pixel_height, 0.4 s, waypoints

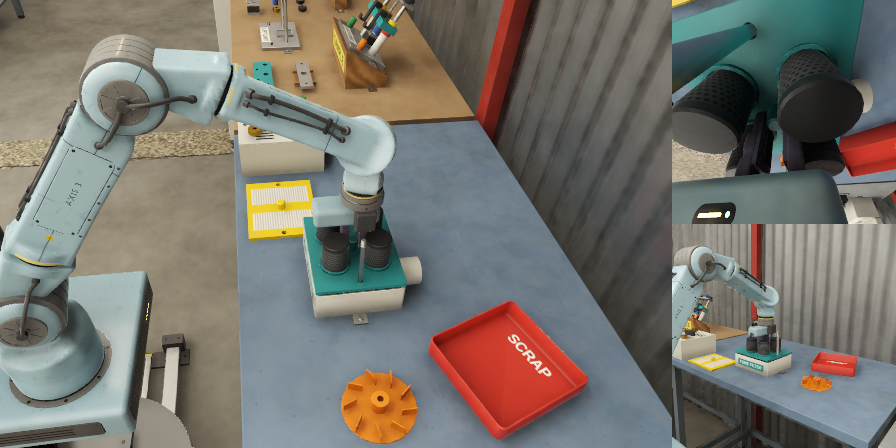R 57 628 639, -1 100 0, 99 1 16, 17. Base. Camera 715, 2 68 73, 100 -3 0

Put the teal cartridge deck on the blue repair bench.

R364162238500494499483 B500500500
